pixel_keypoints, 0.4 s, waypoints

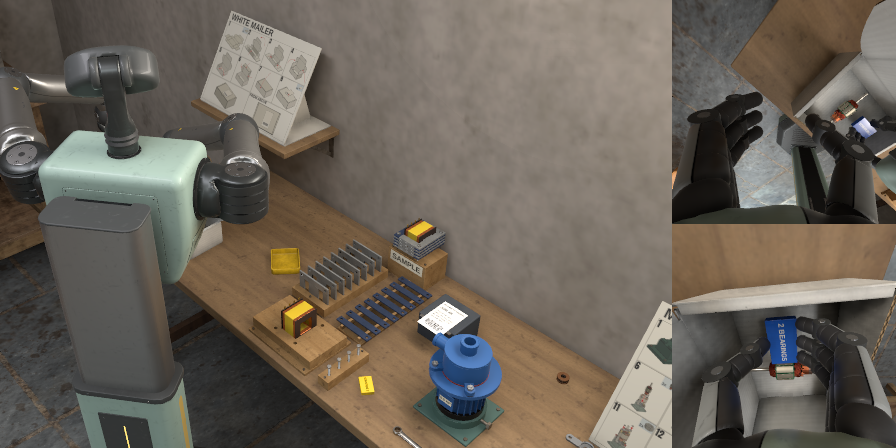R -445 20 2214, -1 82 58, -69 41 -60, 29, tips 0 -25 145, 23 21 147, 0 22 146, -23 22 146. L -651 -138 2230, 1 78 63, 100 6 -8, 50, tips 0 35 145, 23 -32 146, 0 -33 147, -23 -33 147. Base. Camera 2160, 2 -81 -58

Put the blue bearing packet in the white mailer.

R351475510359519508351527512t500513496i500492498m500493498r500494498 L281382500301432500276431500t500500500i500499500m500500499r500500501 B500500500
